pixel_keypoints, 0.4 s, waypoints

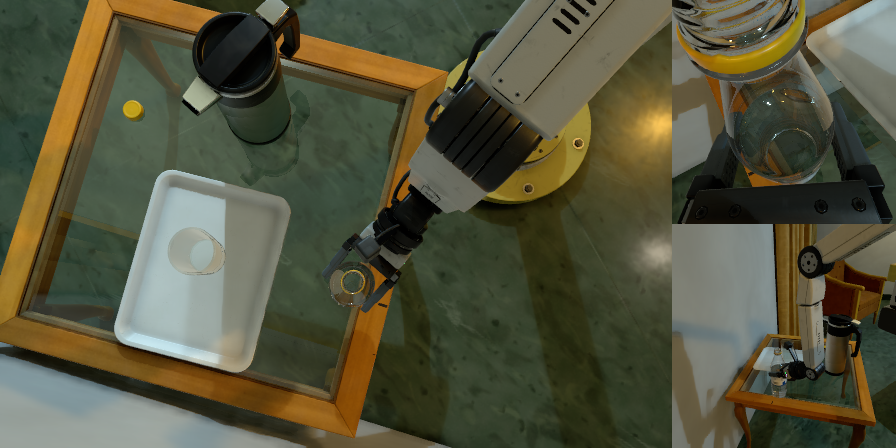R 19 88 955, -59 73 35, -75 -65 8, 62. Camera 1543, 0 -11 -99

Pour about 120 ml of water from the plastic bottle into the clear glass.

R566498491532616492494566491
